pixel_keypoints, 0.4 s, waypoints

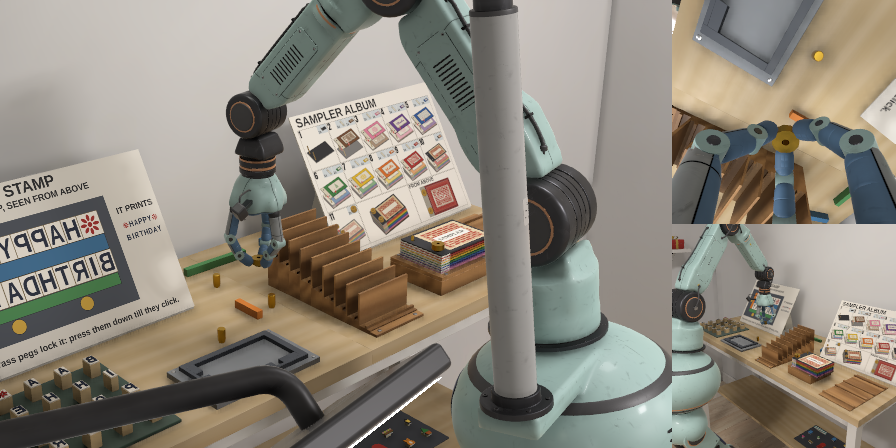R -129 55 1681, -1 93 37, -71 -27 65, 18, tips 0 -15 146, 15 9 146, -16 10 146. Base. Camera 821, 1 -93 -38

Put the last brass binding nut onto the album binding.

R484417544490515548477512538t500509495i488495494m513491492
